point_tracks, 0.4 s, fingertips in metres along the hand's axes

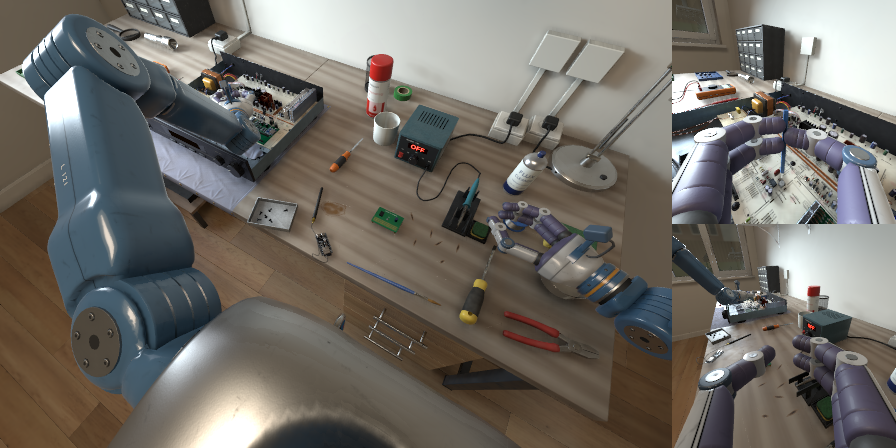R 303 -11 502, -55 -61 57, 83 -49 29, 19, tips 0 -18 145, 12 17 147, -12 18 147. L -302 -379 803, -32 -72 62, 95 -28 16, 0, tips 0 9 130, 12 -7 131, -12 -7 131. Camera 607, -1 -52 -86
0: (570.8, 262.5, 0.433)
1: (494.8, 222.2, 0.496)
2: (508.8, 212.0, 0.507)
3 thumb: (0.000, -0.018, 0.145)
4 index: (0.012, 0.017, 0.147)
5 middle: (-0.012, 0.018, 0.147)
10: (235.0, 111.9, 0.730)
11: (234.5, 91.6, 0.805)
12: (227.6, 93.1, 0.802)
13 thumb: (0.000, 0.009, 0.130)
14 index: (0.012, -0.007, 0.131)
15 middle: (-0.012, -0.007, 0.131)

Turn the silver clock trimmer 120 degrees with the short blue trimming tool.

0: (570.7, 262.4, 0.434)
1: (494.7, 222.2, 0.496)
2: (508.7, 211.9, 0.508)
3 thumb: (0.000, -0.019, 0.145)
4 index: (0.012, 0.018, 0.146)
5 middle: (-0.012, 0.018, 0.146)
10: (234.0, 106.8, 0.719)
11: (234.7, 87.4, 0.797)
12: (228.2, 89.9, 0.796)
13 thumb: (0.000, -0.002, 0.122)
14 index: (0.012, 0.003, 0.125)
15 middle: (-0.012, 0.002, 0.125)
